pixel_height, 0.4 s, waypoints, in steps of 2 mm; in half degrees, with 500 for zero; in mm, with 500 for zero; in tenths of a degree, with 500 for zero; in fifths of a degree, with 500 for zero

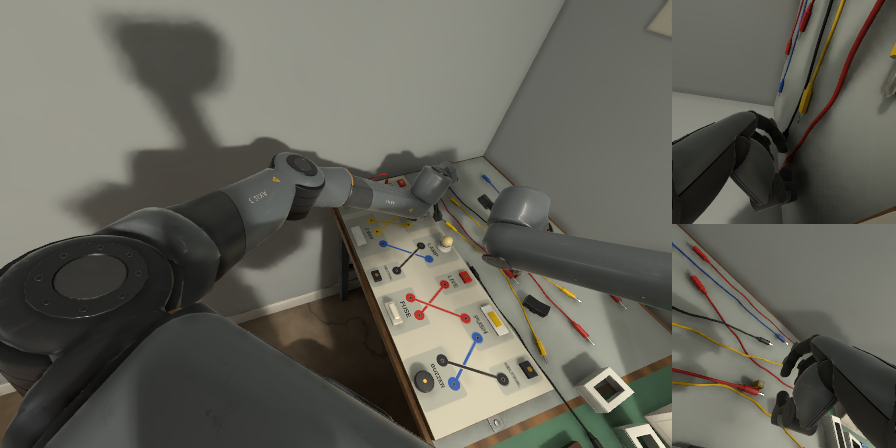R 413 514 264, 8 98 -20, 99 -6 11, 9, tips 17 28 108, 26 64 109, 6 44 75, -13 40 67. L 292 563 598, -14 76 64, -90 16 -39, 10, tips 17 -28 108, 26 -64 109, 6 -44 75, -13 -41 66. Base. Head 28 52. Camera 1393, -1 79 61, 100 2 0

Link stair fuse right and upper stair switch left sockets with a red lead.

R527269440500500500500t500500500i500500500m500500500r500500500 L430183411500500500500t500500500i500500500m500500499r500500500 B500500500
